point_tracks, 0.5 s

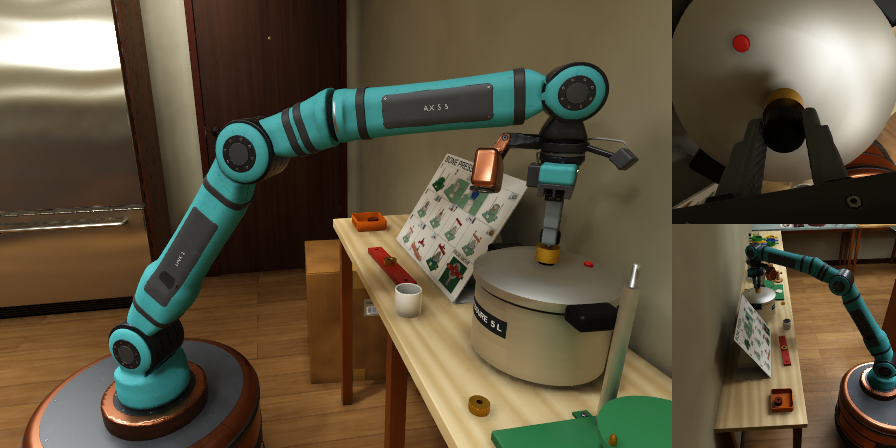R 355 16 717, 1 95 31, -52 27 -81, 29. Camera 464, -1 -95 -31
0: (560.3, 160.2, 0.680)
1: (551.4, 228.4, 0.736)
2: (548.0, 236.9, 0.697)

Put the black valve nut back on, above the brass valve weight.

0: (559.9, 162.9, 0.681)
1: (552.8, 232.3, 0.730)
2: (545.7, 237.7, 0.706)
